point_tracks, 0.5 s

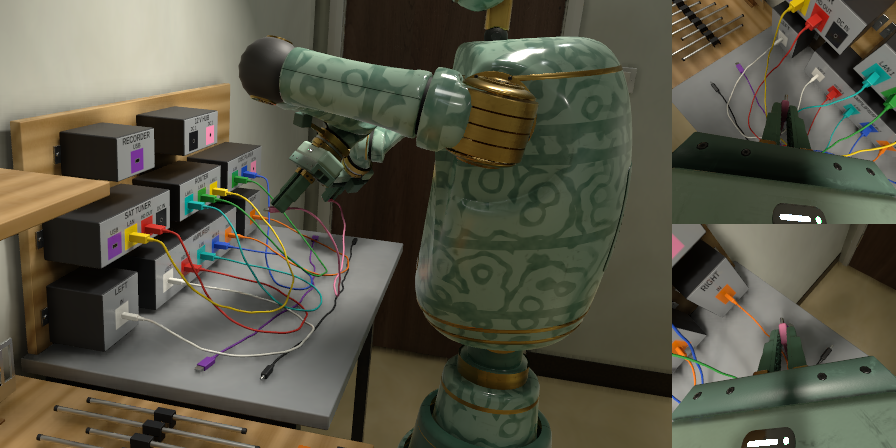R -16 -70 1620, -47 52 71, 79 -13 61, 10. L -99 -37 1175, -65 76 -6, -41 -28 87, 10. Base. Camera 531, 7 -95 -29
0: (352.2, 166.0, 1.535)
1: (323.8, 195.1, 1.611)
2: (333.4, 193.9, 1.630)
10: (323.4, 152.4, 1.182)
11: (276.8, 200.5, 1.188)
12: (282.4, 204.7, 1.162)
base: (0.000, 0.000, 0.000)

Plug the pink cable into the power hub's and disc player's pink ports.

0: (336.2, 145.2, 1.554)
1: (303.2, 176.8, 1.609)
2: (307.6, 175.5, 1.625)
10: (305.7, 111.7, 1.238)
11: (262.0, 155.1, 1.269)
12: (261.3, 157.1, 1.250)
